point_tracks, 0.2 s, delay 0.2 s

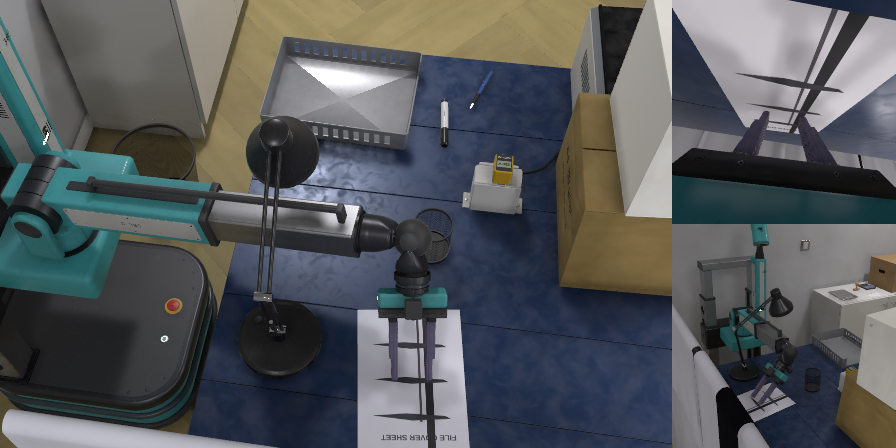R 147 288 1648, 1 98 22, 100 -1 -3, 55. Camera 1580, -2 -53 -85
0: (411.0, 312.5, 1.622)
1: (391.4, 371.5, 1.649)
2: (429.9, 371.4, 1.647)

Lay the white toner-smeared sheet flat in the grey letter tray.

0: (411.0, 315.1, 1.630)
1: (391.1, 373.5, 1.658)
2: (429.4, 373.6, 1.656)
